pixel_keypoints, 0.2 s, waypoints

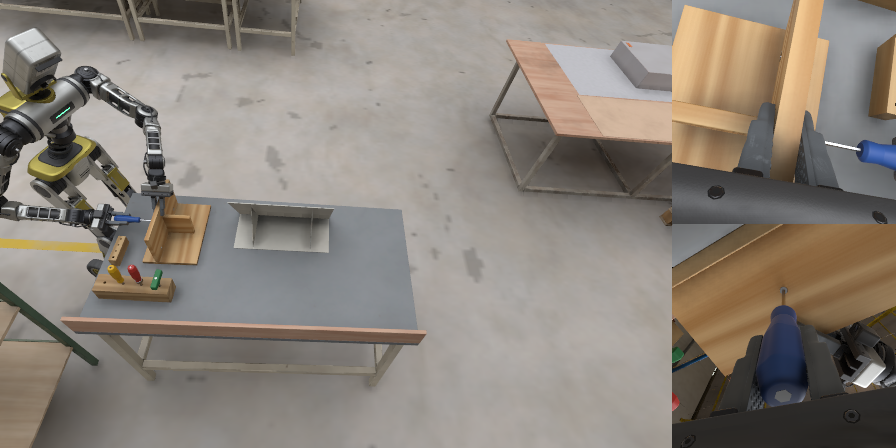R -886 -21 1606, 100 5 5, 3 -92 40, 27. L -730 -47 1567, -7 96 28, -100 -5 -8, 16. Base. Camera 1437, 10 -60 -79

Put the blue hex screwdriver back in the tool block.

R258489499287494503287488496 L322441504321483505326484504 B500500500
